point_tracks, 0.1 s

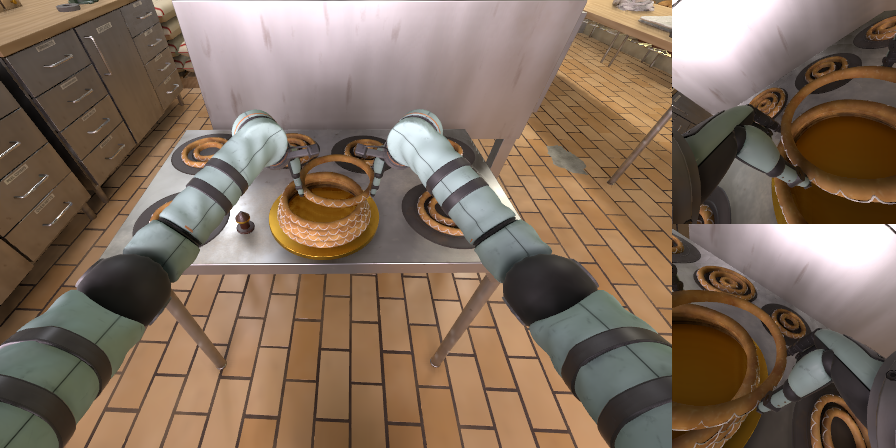R 86 -103 678, -25 64 73, 13 -72 68, 48, tips 10 -2 105, 11 82 106, 5 37 57. L -81 -102 678, 25 64 73, 13 72 -68, 47, tips 10 1 105, 11 -81 106, 5 -37 56. Base. Head 0 33. Camera 517, 0 -69 -72
0: (393.0, 133.6, 0.591)
1: (371.7, 187.9, 0.655)
2: (373.0, 169.4, 0.702)
3: (0.010, -0.002, 0.105)
4: (0.011, 0.082, 0.106)
5: (0.005, 0.037, 0.057)
10: (279.4, 133.9, 0.591)
11: (300.6, 188.1, 0.655)
12: (299.2, 169.9, 0.701)
13: (0.010, 0.001, 0.105)
14: (0.011, -0.081, 0.106)
15: (0.005, -0.037, 0.056)
base: (0.000, 0.000, 0.000)
head: (0.000, 0.573)

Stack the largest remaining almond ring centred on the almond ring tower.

0: (392.4, 133.5, 0.593)
1: (371.1, 185.5, 0.662)
2: (372.0, 171.2, 0.698)
3: (0.013, 0.004, 0.106)
4: (0.013, 0.076, 0.107)
5: (0.005, 0.037, 0.055)
10: (280.8, 133.7, 0.592)
11: (301.5, 185.8, 0.661)
12: (300.5, 171.6, 0.697)
13: (0.013, -0.003, 0.107)
14: (0.012, -0.076, 0.108)
15: (0.005, -0.037, 0.054)
base: (-0.024, 0.016, 0.012)
